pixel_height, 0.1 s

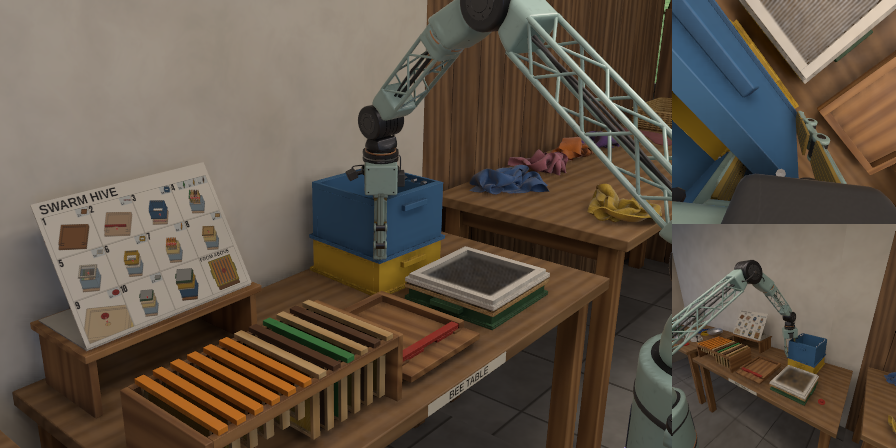R 107 734 1890, 0 100 7, -2 7 -100, 48. Base. Camera 874, 0 34 94, 100 1 0

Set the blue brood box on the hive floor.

R379244140500500500494 B500500500
